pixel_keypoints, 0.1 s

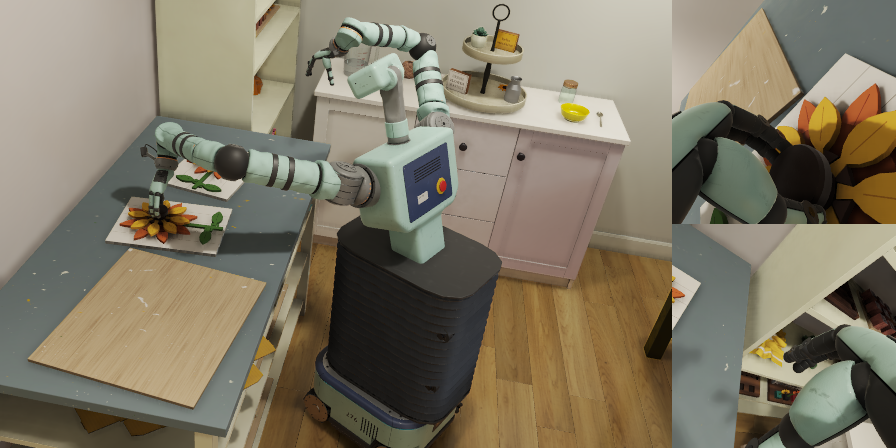R -51 -472 2258, -10 83 56, -77 -42 49, 81, tips 13 -10 103, 18 89 104, 3 90 105. L -503 -43 1975, -10 83 55, 7 -54 84, 46, tips 13 -9 105, 17 -67 105, 3 -67 105. Base. Camera 1173, 10 -82 -56

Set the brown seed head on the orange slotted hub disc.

R486227500t500500500 L321421501325469498320483504t502466492i499522495m501513497 B500500500
